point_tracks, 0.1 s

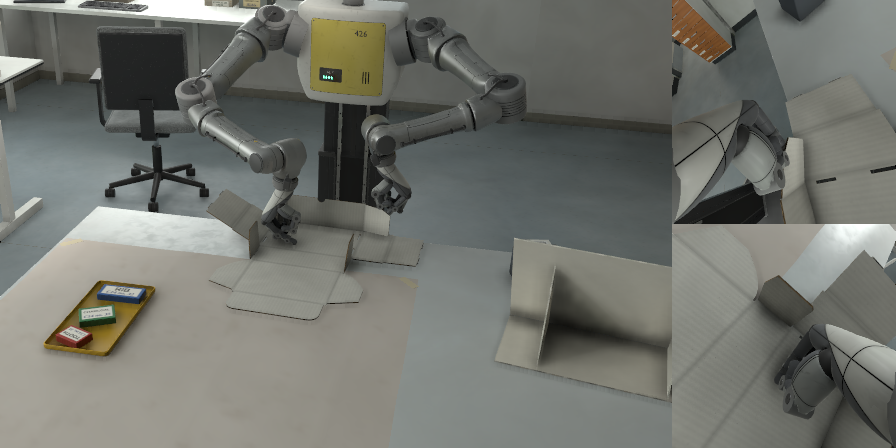R -113 45 2106, 50 82 30, -85 39 35, 0, tips 23 48 87, 20 45 131, 7 47 80, -11 44 71. L 126 -21 2157, -39 83 40, -92 -34 -21, 0, tips 23 -48 87, 18 -52 135, 7 -47 81, -11 -43 71. Base. Camera 975, 3 -90 -44
0: (267.0, 202.1, 2.070)
1: (294.4, 238.8, 2.102)
2: (288.0, 241.7, 2.109)
3: (0.023, 0.048, 0.087)
4: (0.020, 0.045, 0.131)
5: (0.007, 0.047, 0.080)
6: (-0.011, 0.044, 0.071)
10: (401.7, 176.6, 2.110)
11: (379.0, 213.9, 2.155)
12: (385.9, 216.5, 2.159)
13: (0.023, -0.048, 0.087)
14: (0.018, -0.052, 0.135)
15: (0.007, -0.047, 0.081)
16: (-0.011, -0.043, 0.071)
base: (0.000, 0.000, 0.000)

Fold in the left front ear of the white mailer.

0: (267.4, 203.2, 2.071)
1: (294.7, 239.8, 2.104)
2: (288.3, 242.8, 2.111)
3: (0.022, 0.048, 0.087)
4: (0.018, 0.055, 0.135)
10: (398.3, 177.4, 2.093)
11: (375.5, 214.3, 2.143)
12: (382.4, 217.2, 2.145)
